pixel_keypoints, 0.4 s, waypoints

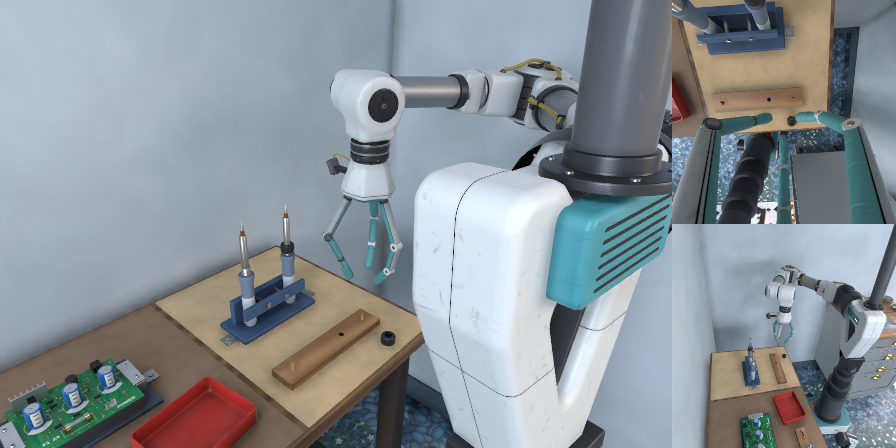R 51 81 797, 0 89 45, 97 -10 21, 42, tips 0 -27 199, 24 13 199, -24 14 199. Base. Camera 564, 1 -90 -44

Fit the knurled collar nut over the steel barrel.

R555553533535646524568634535t500500500i500500500m501500500 B500500500
